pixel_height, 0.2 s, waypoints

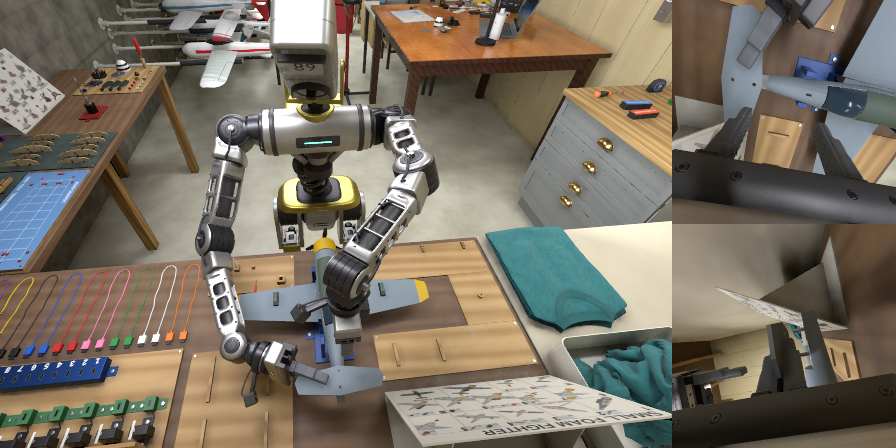R -28 730 237, 95 0 -32, 0 100 0, 3. L 17 650 304, 0 100 0, -11 0 99, 72. Base. Camera 851, 0 72 69, 100 0 0

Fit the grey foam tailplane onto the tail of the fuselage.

R322379117500500500497 L343331201500500500500
